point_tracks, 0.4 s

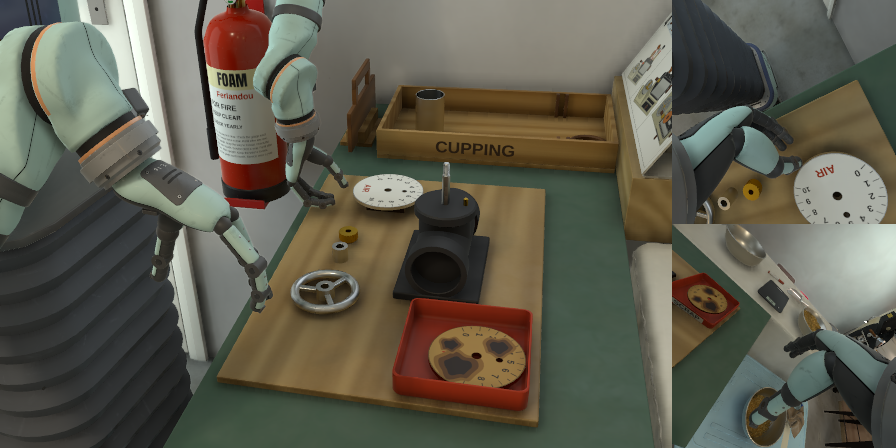R -107 49 641, 4 86 51, 92 16 -35, 81, tips 13 -10 103, 18 89 104, 3 90 105. L -2 -53 1181, 76 52 40, 65 -69 -33, 19, tips 13 -24 105, 18 -55 105, 4 -55 105. Base. Camera 599, -5 -86 -51
0: (187.4, 151.5, 0.580)
1: (157.4, 270.1, 0.658)
2: (260.9, 292.1, 0.623)
3: (0.013, -0.010, 0.103)
4: (0.018, 0.089, 0.104)
5: (0.003, 0.090, 0.105)
10: (272.7, 145.7, 1.133)
11: (341.7, 180.1, 1.174)
12: (325.6, 197.6, 1.187)
13: (0.013, -0.024, 0.105)
14: (0.018, -0.055, 0.105)
15: (0.004, -0.055, 0.105)
base: (0.000, 0.000, 0.000)

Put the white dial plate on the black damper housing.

0: (187.1, 151.5, 0.580)
1: (157.1, 270.0, 0.658)
2: (260.7, 292.0, 0.623)
10: (273.1, 147.7, 1.133)
11: (342.2, 181.9, 1.174)
12: (326.0, 199.5, 1.187)
13: (0.013, -0.023, 0.104)
